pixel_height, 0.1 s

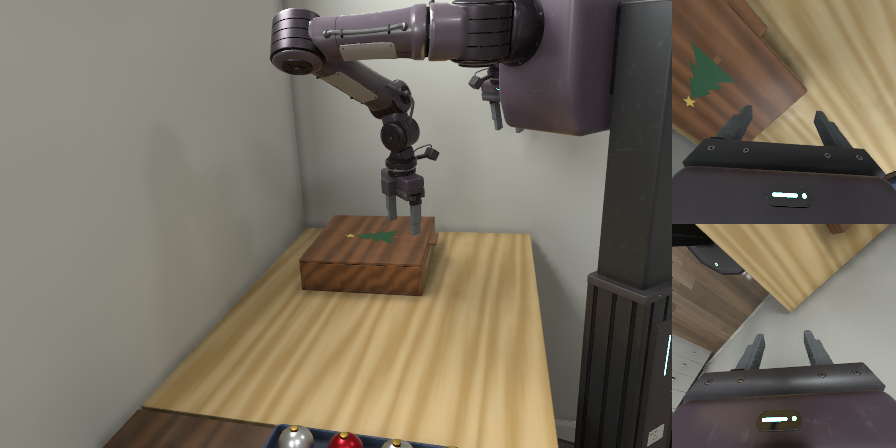R 426 262 1401, 18 98 12, -56 0 83, 56. L 124 425 1183, 1 100 7, 43 6 -90, 90. Base. Camera 604, -3 33 94, 100 8 0

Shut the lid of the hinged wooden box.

R508125342500500500500 L395224180502488498500
